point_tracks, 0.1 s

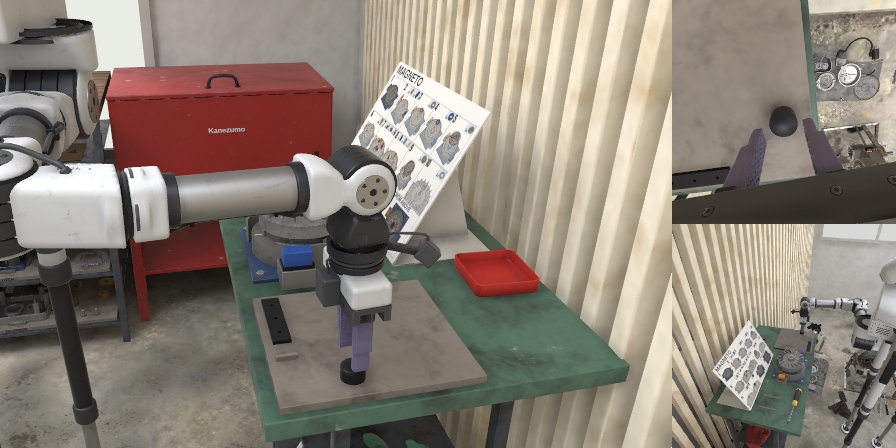R 21 155 784, -2 90 43, 31 41 -85, 41. Base. Camera 519, 2 -90 -43
0: (355.3, 262.9, 0.732)
1: (344.2, 333.8, 0.810)
2: (360.8, 362.4, 0.758)
base: (0.000, 0.000, 0.000)

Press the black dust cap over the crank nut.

0: (355.3, 263.6, 0.733)
1: (344.2, 334.5, 0.810)
2: (360.8, 363.1, 0.758)
